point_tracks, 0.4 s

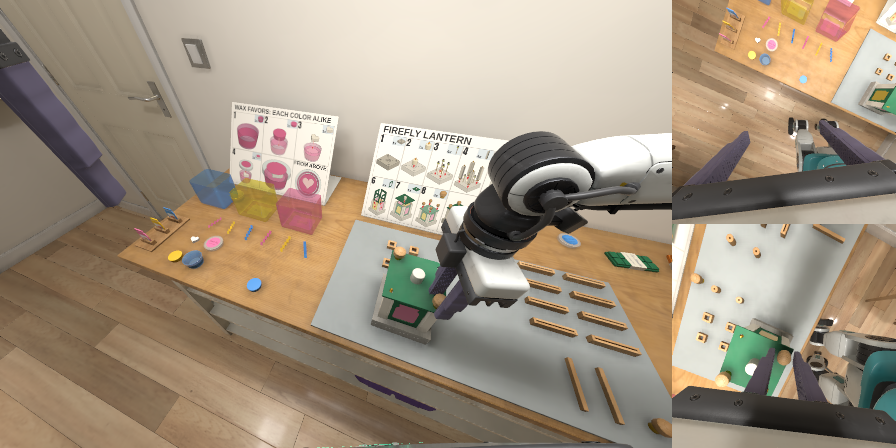R 183 135 393, 0 70 71, -7 71 -70, 34. L -300 -23 218, 0 70 71, 98 -16 15, 128. Base. Camera 543, 0 -70 -72
0: (469.0, 260.0, 0.308)
1: (435.8, 286.0, 0.412)
2: (443.6, 315.1, 0.375)
10: (-171.4, 42.2, 0.133)
11: (112.9, 189.4, 0.230)
12: (-68.2, 210.7, 0.207)
base: (0.000, 0.000, 0.000)

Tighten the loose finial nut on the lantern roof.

0: (468.4, 260.1, 0.308)
1: (425.4, 290.2, 0.406)
2: (454.5, 310.4, 0.380)
10: (-170.7, 42.6, 0.133)
11: (113.0, 189.6, 0.230)
12: (-67.9, 210.8, 0.207)
